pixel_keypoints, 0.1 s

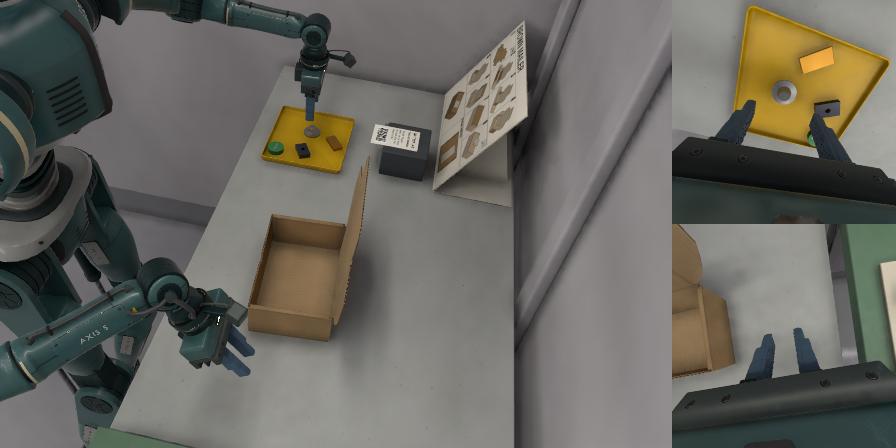R -149 220 1002, 46 65 61, -11 72 -69, 26. L -60 -296 1558, -7 69 72, -11 71 -69, 72. Base. Camera 1016, 8 -69 -72

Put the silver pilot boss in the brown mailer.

R364640500410683500404720500 L478268506474342511478317501 B500500500
